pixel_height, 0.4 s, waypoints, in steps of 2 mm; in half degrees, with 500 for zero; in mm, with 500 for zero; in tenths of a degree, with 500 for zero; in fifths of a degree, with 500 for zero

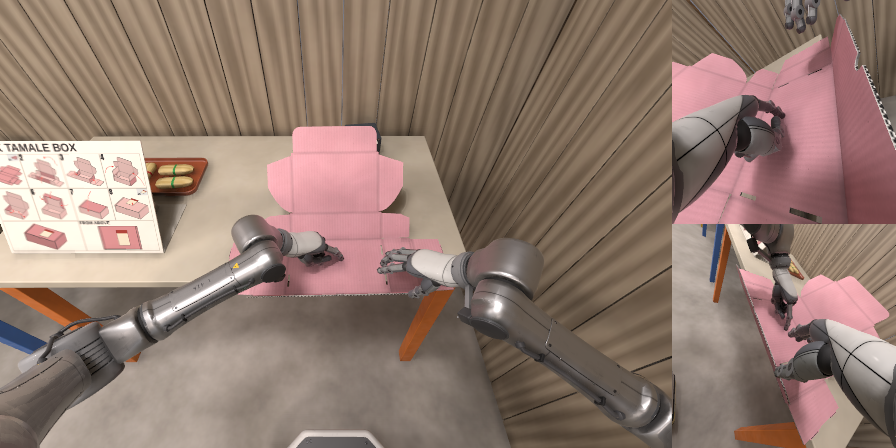R 168 581 311, -3 100 2, -72 -3 70, 70, tips 19 52 134, 27 134 124, 6 141 128, -16 146 116. L -52 675 437, 9 99 5, -85 10 -52, 0, tips 27 -85 102, 31 -119 131, 5 -44 70, -11 -40 63. Base. Head 0 49. Camera 1458, 0 75 66, 100 0 0

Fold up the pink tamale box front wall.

R412291438500500500534t490439499i498479511m501472508r505467515 L315268387498501505500t500500500i500510503m500501500r500500500 B500500500
